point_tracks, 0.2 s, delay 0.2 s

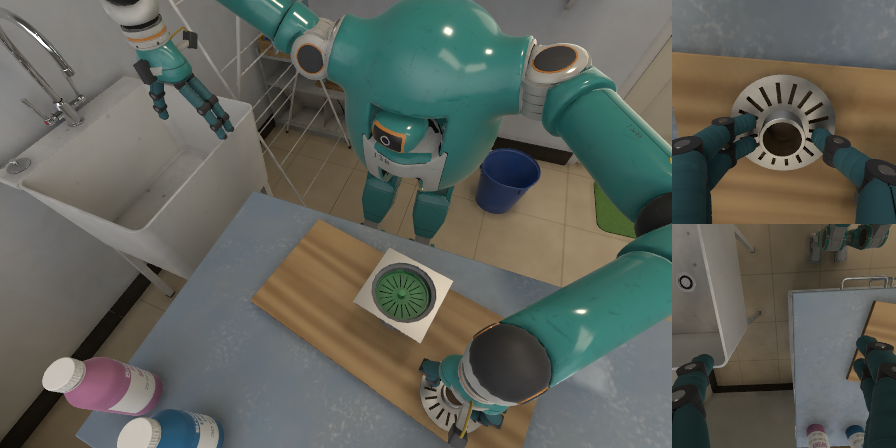R -274 -198 620, 7 57 82, 92 29 -27, 126, tips 0 -75 146, 12 74 147, -12 74 147. L 191 270 517, 8 56 82, -84 -41 36, 50, tips 0 34 146, 12 -33 147, -12 -33 146. Base. Camera 630, -7 -57 -82
0: (159.3, 57.2, 0.521)
1: (161.9, 111.6, 0.640)
2: (222.8, 127.2, 0.600)
3: (0.000, -0.075, 0.146)
4: (0.012, 0.074, 0.147)
5: (-0.012, 0.074, 0.147)
10: (475.3, 379.7, 0.419)
11: (433.6, 379.2, 0.530)
12: (476.3, 405.8, 0.505)
13: (0.000, 0.034, 0.146)
14: (0.012, -0.033, 0.147)
15: (-0.012, -0.033, 0.146)
base: (0.000, 0.000, 0.000)

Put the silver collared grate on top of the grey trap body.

10: (474.9, 379.5, 0.421)
11: (434.9, 380.2, 0.531)
12: (474.2, 404.7, 0.507)
13: (0.000, 0.029, 0.146)
14: (0.012, -0.028, 0.147)
15: (-0.012, -0.028, 0.146)
